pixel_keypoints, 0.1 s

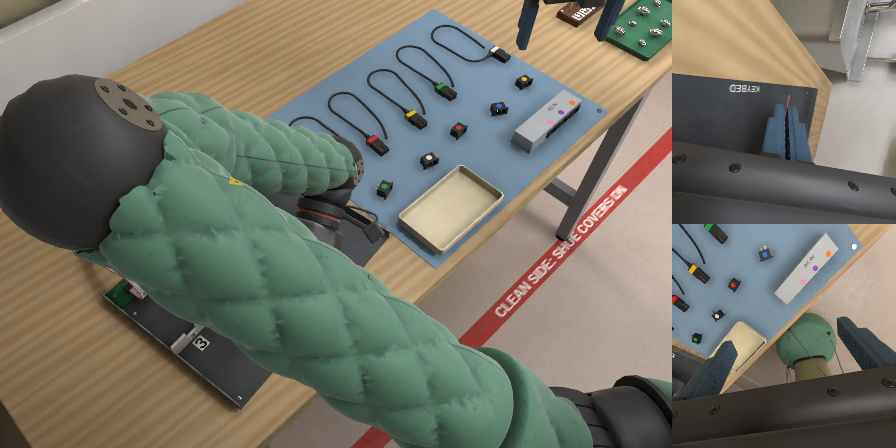R 331 -276 901, 1 58 82, 99 -13 8, 110. L -61 117 877, -27 96 -6, -39 -17 -91, 2. Camera 815, 0 -58 -82

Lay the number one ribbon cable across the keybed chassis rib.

R751121500681225500766211500 L479500500454620502459621498
